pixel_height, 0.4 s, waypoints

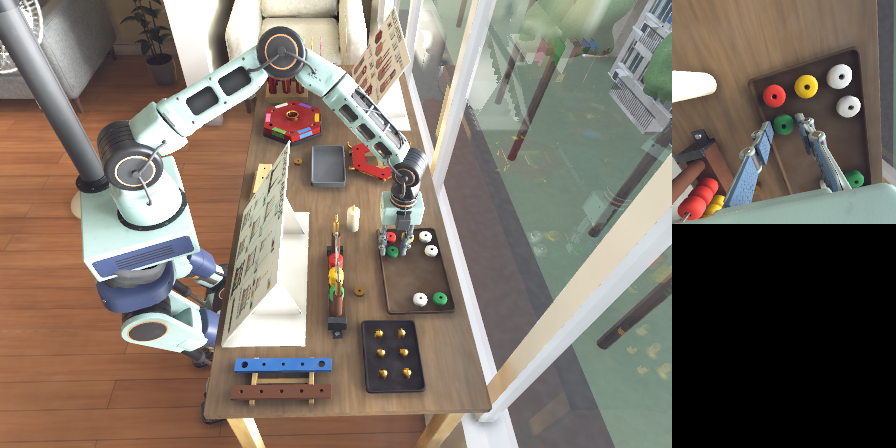R 172 887 693, 0 100 0, 100 0 2, 42. Base. Camera 921, 2 75 66, 100 -2 0

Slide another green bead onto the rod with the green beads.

R392246034500500500487
